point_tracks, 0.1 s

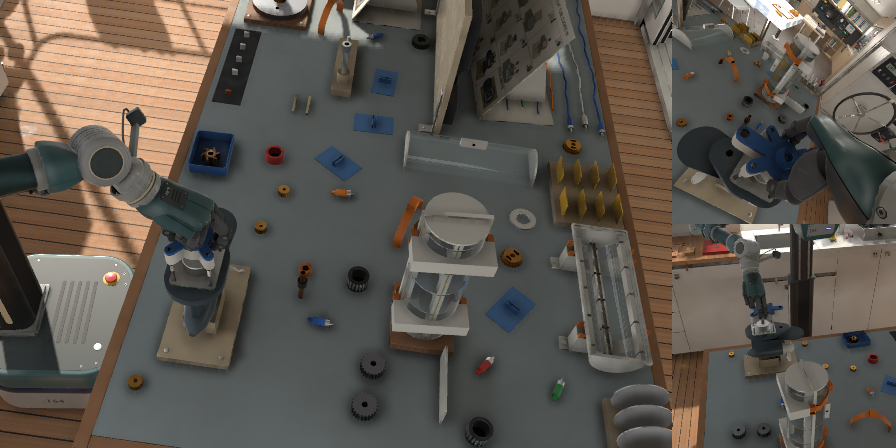R -224 21 1106, -6 59 81, 99 11 -1, 52, tips 15 13 124, 24 80 126, 6 80 125, -10 42 56, -22 42 51. Camera 1163, 9 -62 -78
0: (184.4, 188.8, 1.009)
1: (170.9, 233.8, 1.107)
2: (215.8, 238.7, 1.106)
3: (0.015, 0.013, 0.124)
4: (0.024, 0.080, 0.126)
5: (0.006, 0.080, 0.125)
6: (-0.010, 0.042, 0.056)
7: (-0.022, 0.042, 0.051)

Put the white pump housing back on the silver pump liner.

0: (185.6, 194.6, 1.021)
1: (176.7, 239.1, 1.118)
2: (212.0, 243.0, 1.117)
3: (0.017, 0.045, 0.117)
4: (0.022, 0.064, 0.123)
5: (0.006, 0.063, 0.120)
6: (-0.011, 0.043, 0.056)
7: (-0.021, 0.042, 0.051)
